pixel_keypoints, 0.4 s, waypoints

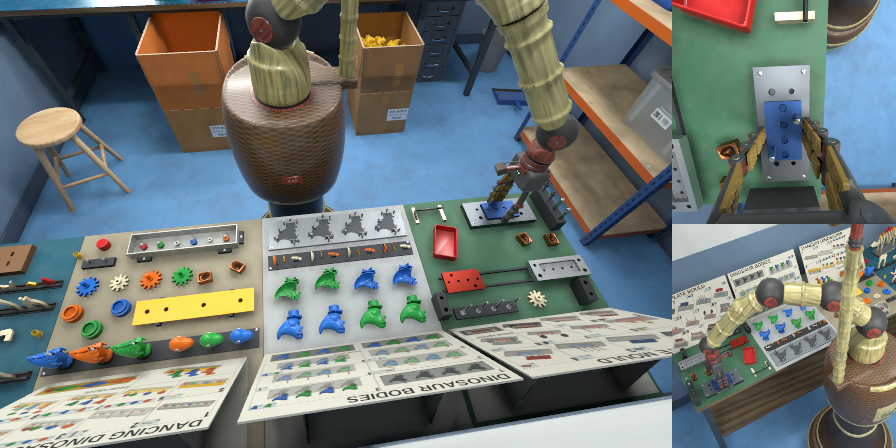R 484 -49 968, -3 56 83, -14 -82 55, 59. Base. Camera 800, 2 -56 -83

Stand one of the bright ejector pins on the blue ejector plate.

R686428491671489489659453494 B500500500
